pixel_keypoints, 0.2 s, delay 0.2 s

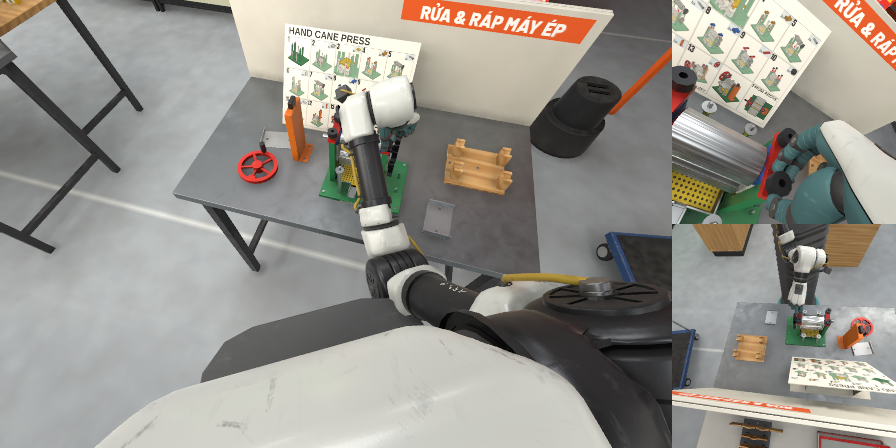R 128 -203 709, 0 49 87, 41 -80 45, 21, tips 15 31 124, 24 66 125, 6 66 125, -10 40 66, -22 39 59. Base. Camera 733, 0 -49 -87

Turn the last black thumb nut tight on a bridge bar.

R558315501548382507552373494t503526489i498483495m499483493r500500495l502501496 B500500500
